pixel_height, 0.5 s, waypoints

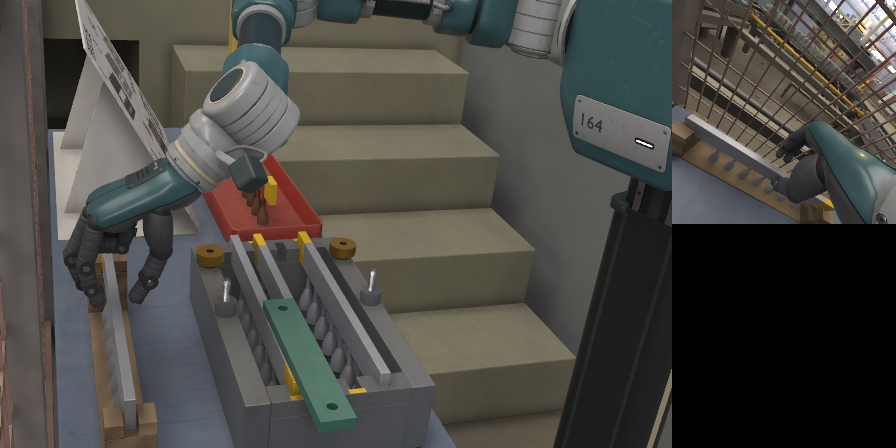R -174 441 734, -12 99 -4, -95 -13 -28, 23, tips 15 28 124, 23 66 126, 7 66 125, -10 40 66, -21 39 60. Base. Camera 549, 4 43 90, 100 -10 0

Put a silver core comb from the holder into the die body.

R117304091500500500499t500499500i501501500m500500500r500500499l501500500 B500500500
